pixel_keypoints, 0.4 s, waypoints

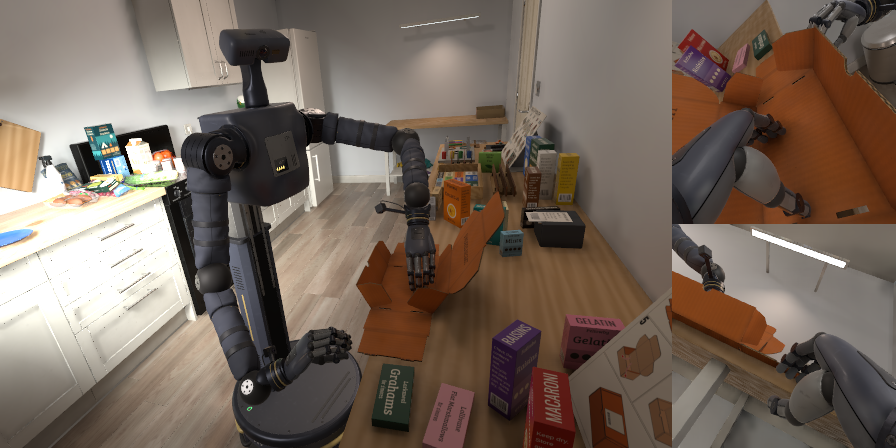R 18 284 844, 99 6 14, 11 -93 -35, 31, tips 15 24 124, 21 70 126, 4 70 126, -13 70 122, -27 72 109. L 212 141 995, 11 93 35, 18 -37 91, 92, tips 14 9 124, 21 -96 126, 4 -101 125, -13 -100 122, -28 -99 105. Base. Camera 1401, -10 -92 -38

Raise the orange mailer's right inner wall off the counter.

R471701490523712489524681486t500500500i500500500m500500500r500500500l500499500 L576522507576569501577596515t501490502i500500500m499501501r500499500l500500500 B500500500
